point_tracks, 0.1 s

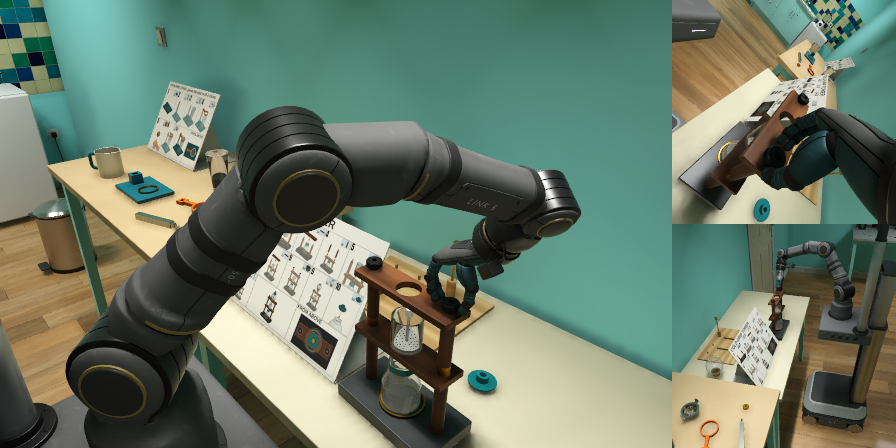R 168 113 707, 1 90 44, -62 -34 71, 35, tips 13 16 104, 18 63 105, 4 63 105. Base. Camera 708, -1 -90 -44
0: (456.9, 226.9, 0.654)
1: (464.1, 308.5, 0.688)
2: (434.6, 291.7, 0.727)
3: (0.013, 0.016, 0.104)
4: (0.018, 0.063, 0.105)
5: (0.004, 0.063, 0.105)
base: (0.000, 0.000, 0.000)

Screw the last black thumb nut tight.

0: (457.4, 227.2, 0.654)
1: (468.4, 302.9, 0.700)
2: (430.2, 297.9, 0.713)
